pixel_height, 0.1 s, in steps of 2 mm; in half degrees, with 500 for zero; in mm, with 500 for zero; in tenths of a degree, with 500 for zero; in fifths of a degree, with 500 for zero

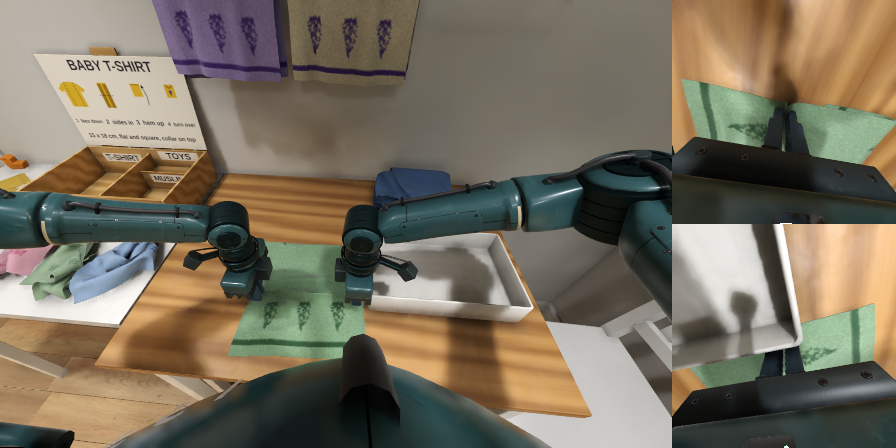R 44 499 278, 0 100 0, -9 0 -100, 6. L -170 499 290, 0 100 1, 9 -1 100, 7. Base. Head 5 45. Camera 1293, 0 71 71, 100 0 0

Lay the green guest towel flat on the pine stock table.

R356292404500500500502 L255287404499500500501 B500500500
